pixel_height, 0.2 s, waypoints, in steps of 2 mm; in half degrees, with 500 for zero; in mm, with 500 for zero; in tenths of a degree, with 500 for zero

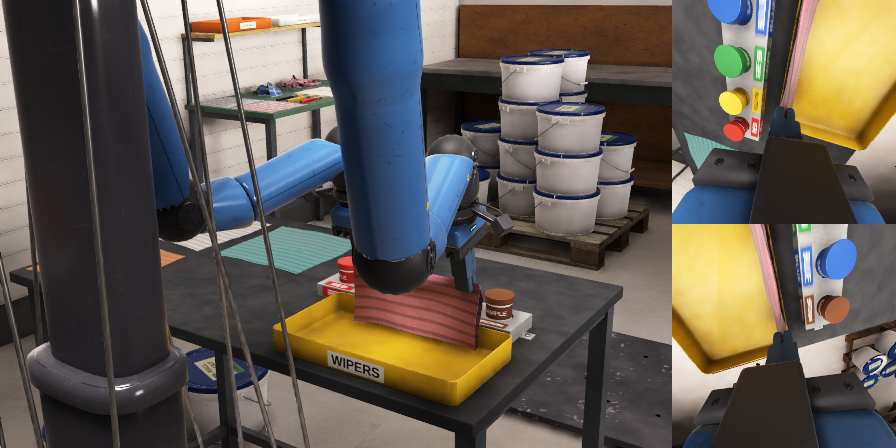R 199 506 1289, 14 97 18, 58 -23 78, 2. L 39 507 1407, 13 97 18, -58 23 -78, 2. Base. Camera 1485, -1 30 96, 100 3 0

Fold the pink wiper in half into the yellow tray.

R463290482504500497498 L363269482504500497499 B500500500
